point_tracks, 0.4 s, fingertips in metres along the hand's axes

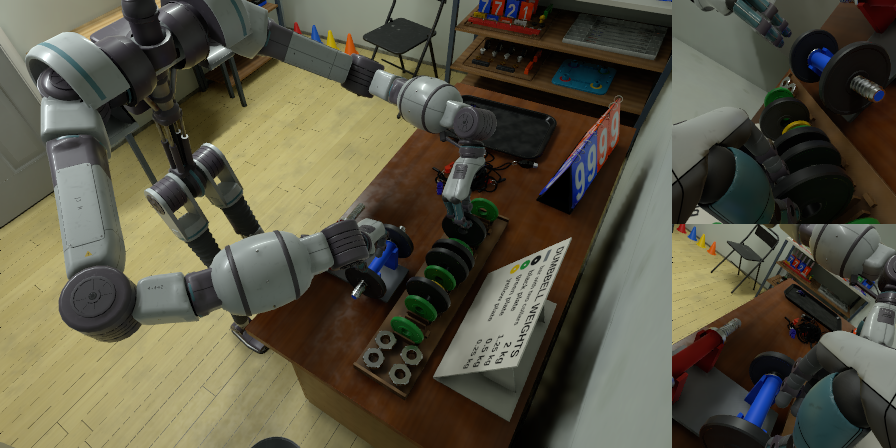R 81 86 1098, 13 61 78, 48 -73 49, 34, tips 21 31 154, 30 85 155, 6 85 155. L 354 -19 1200, 36 75 56, 58 -65 50, 9, tips 22 -43 153, 28 -73 154, 6 -72 155. Base. Camera 1090, -9 -65 -75
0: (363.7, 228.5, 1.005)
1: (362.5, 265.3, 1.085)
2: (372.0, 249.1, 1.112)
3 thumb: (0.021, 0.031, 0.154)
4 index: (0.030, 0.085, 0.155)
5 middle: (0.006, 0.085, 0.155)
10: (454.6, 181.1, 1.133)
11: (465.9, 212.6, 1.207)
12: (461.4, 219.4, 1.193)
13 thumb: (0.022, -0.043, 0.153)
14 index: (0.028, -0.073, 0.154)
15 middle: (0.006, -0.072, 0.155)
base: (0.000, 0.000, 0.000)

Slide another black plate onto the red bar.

0: (405.5, 231.6, 0.975)
1: (399.5, 269.8, 1.054)
2: (409.6, 253.9, 1.081)
4 index: (0.030, 0.086, 0.155)
5 middle: (0.006, 0.086, 0.155)
10: (425.3, 159.7, 1.155)
11: (437.5, 192.9, 1.228)
12: (434.2, 197.3, 1.218)
13 thumb: (0.026, -0.082, 0.136)
14 index: (0.029, -0.050, 0.144)
15 middle: (0.007, -0.058, 0.147)
